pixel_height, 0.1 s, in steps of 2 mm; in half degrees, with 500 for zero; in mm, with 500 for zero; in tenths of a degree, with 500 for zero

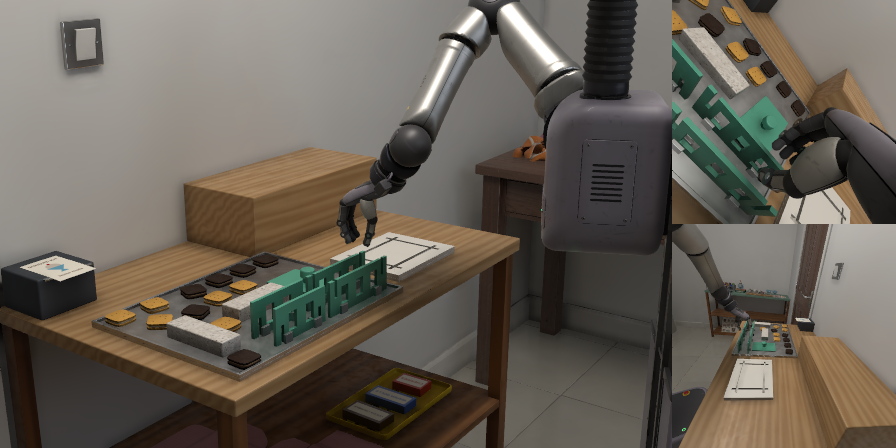R 33 504 1528, 0 100 0, -82 0 57, 22, tips 13 22 105, 18 57 105, 3 57 105, -10 57 102. Base. Camera 1421, 0 30 95, 100 1 0

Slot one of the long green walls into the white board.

R359247455500504501499t500500500i500500500m500500500r500500500 B500500500
